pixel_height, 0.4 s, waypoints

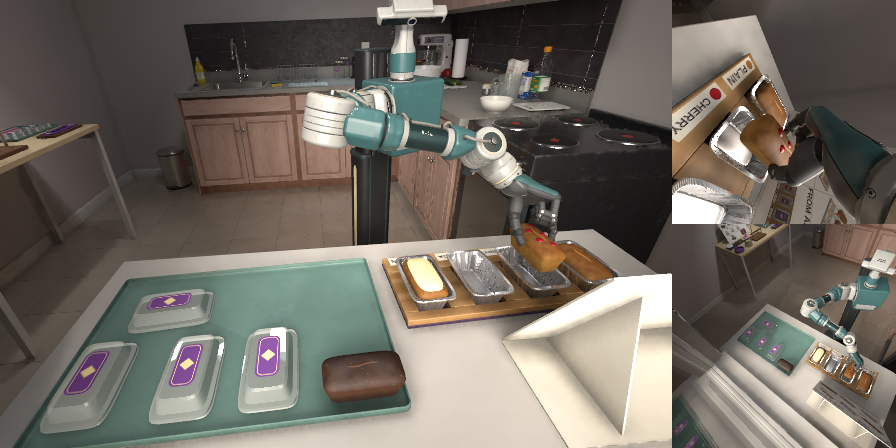R 408 395 621, 7 85 -52, 99 -1 12, 33, tips 16 14 124, 16 79 125, 6 45 63, -10 42 56, -22 42 50. Base. Camera 516, -2 49 87, 100 4 0

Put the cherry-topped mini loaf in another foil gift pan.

R533249092499499500485t500508499i501492499m500500500r499500501l500500500 B500500500
